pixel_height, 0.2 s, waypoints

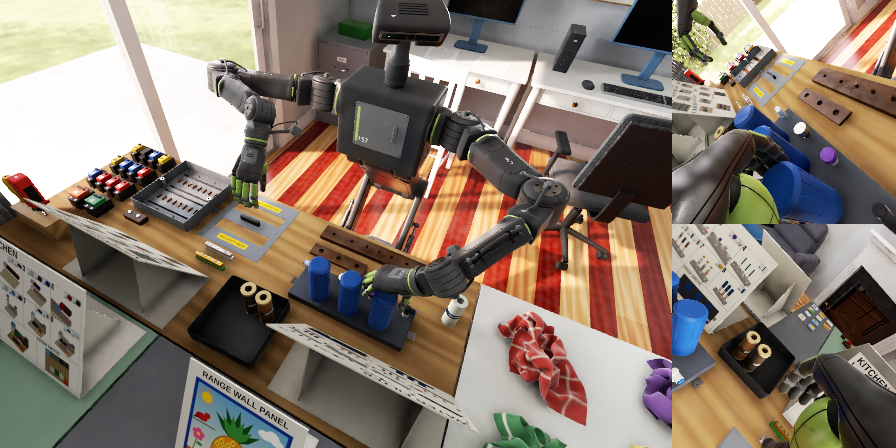R -183 623 695, -1 100 0, -21 0 -98, 52, tips 15 13 124, 21 80 126, 4 81 125, -12 81 122, -28 83 109. L 166 723 451, 0 100 0, 77 0 -64, 67, tips 15 -6 124, 21 -88 125, 4 -88 125, -13 -88 122, -28 -90 109. Base. Camera 891, 4 72 69, 100 -5 0

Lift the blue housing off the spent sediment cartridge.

R257195268500500500499t500500500i500500500m500500500r500500500l500500500 L387295167500558500500t500501500i500500500r500500500l500500500 B500500500
